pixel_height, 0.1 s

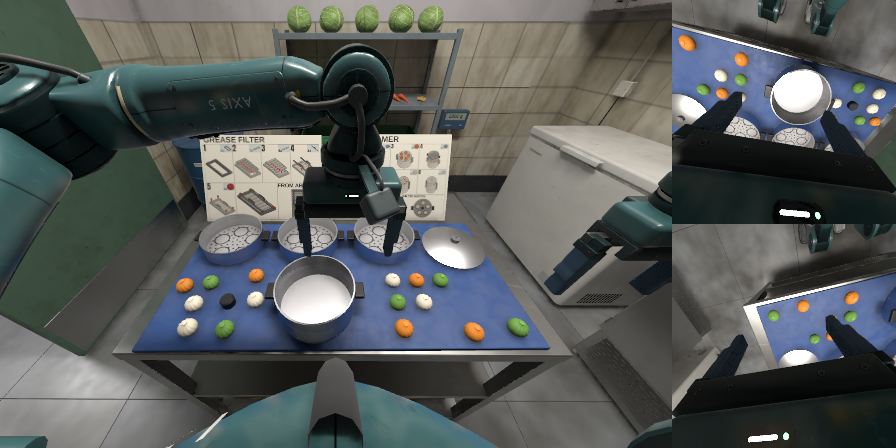R 360 257 180, 0 100 0, -100 0 0, 110. L 18 244 238, 0 100 0, -100 0 0, 110. Base. Head 0 40. Camera 525, 0 64 77, 100 0 0

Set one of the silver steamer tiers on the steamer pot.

R600283268500501500500 L347245282 B500500500
